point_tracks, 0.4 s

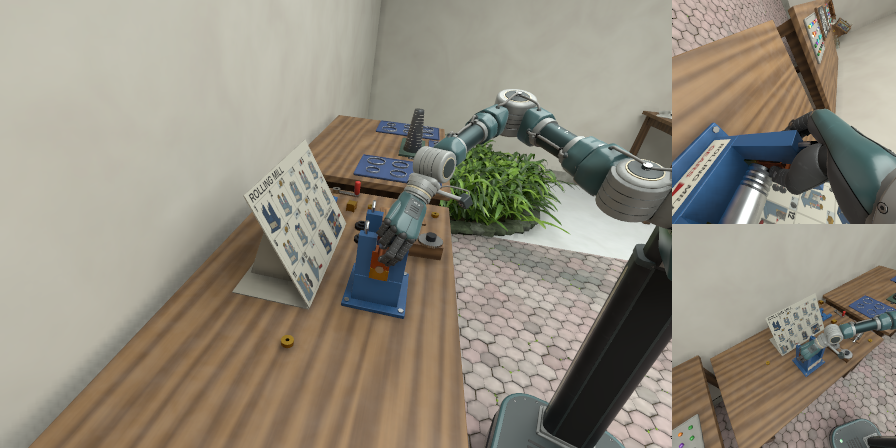R 112 68 822, -48 71 51, -19 48 -86, 24, tips 15 26 124, 23 65 125, 6 64 125, -10 43 56, -22 42 51. Base. Camera 1362, 8 -87 -49
0: (418.5, 214.2, 0.761)
1: (386.6, 248.3, 0.841)
2: (385.1, 259.3, 0.803)
3: (0.015, 0.026, 0.124)
4: (0.023, 0.065, 0.125)
5: (0.006, 0.064, 0.125)
6: (-0.010, 0.043, 0.056)
7: (-0.022, 0.042, 0.051)
base: (0.000, 0.000, 0.000)

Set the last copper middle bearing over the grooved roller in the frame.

0: (418.7, 213.8, 0.759)
1: (386.7, 247.4, 0.841)
2: (385.1, 259.9, 0.798)
3: (0.016, 0.023, 0.124)
4: (0.024, 0.067, 0.125)
5: (0.006, 0.067, 0.125)
6: (-0.010, 0.043, 0.055)
